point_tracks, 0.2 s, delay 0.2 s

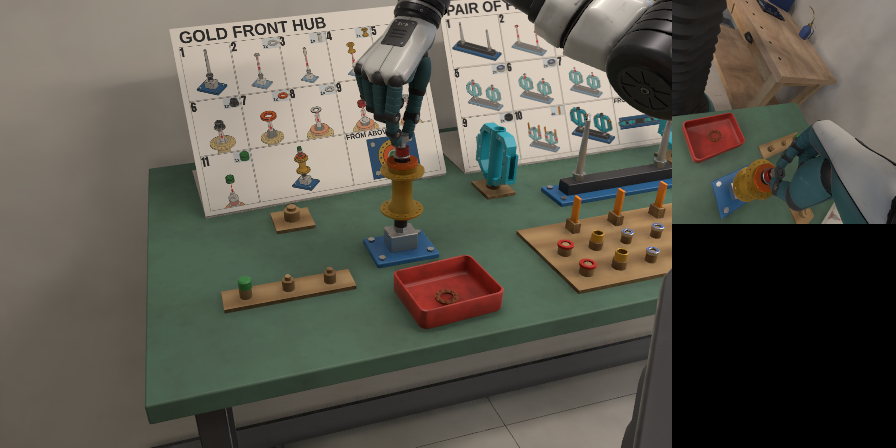R 82 -116 776, 3 87 50, -62 41 -67, 5, tips 16 32 124, 17 59 125, 7 45 63, -10 43 56, -22 42 51. Base. Camera 458, -4 -87 -50
0: (401.4, 36.1, 0.717)
1: (404.7, 129.2, 0.785)
2: (394.1, 135.2, 0.768)
3: (0.016, 0.032, 0.124)
4: (0.017, 0.059, 0.125)
5: (0.007, 0.045, 0.063)
6: (-0.010, 0.043, 0.056)
7: (-0.022, 0.042, 0.051)
base: (0.000, 0.000, 0.000)

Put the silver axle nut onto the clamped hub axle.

0: (400.8, 41.7, 0.721)
1: (404.0, 134.6, 0.787)
2: (393.9, 139.1, 0.775)
3: (0.018, 0.048, 0.119)
4: (0.019, 0.042, 0.119)
7: (-0.021, 0.042, 0.051)
